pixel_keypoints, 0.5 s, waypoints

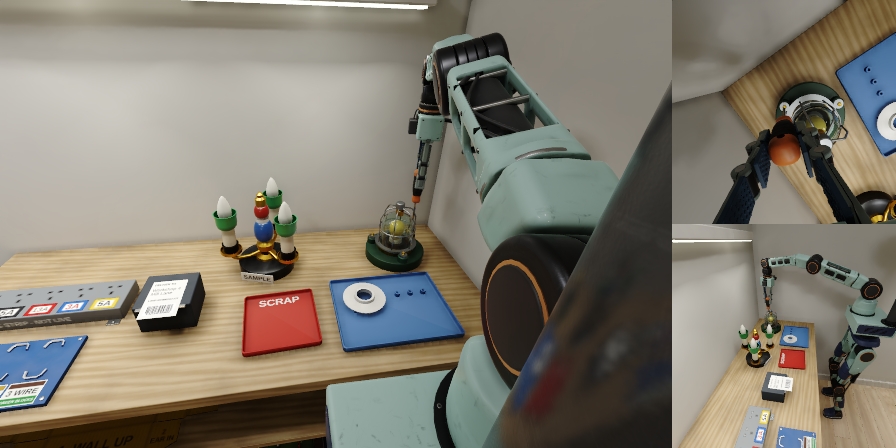R 240 -130 899, -1 85 53, -16 52 -84, 31. Base. Camera 580, 2 -86 -51

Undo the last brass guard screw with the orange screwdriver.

R589371501585432480579433521 B500500500
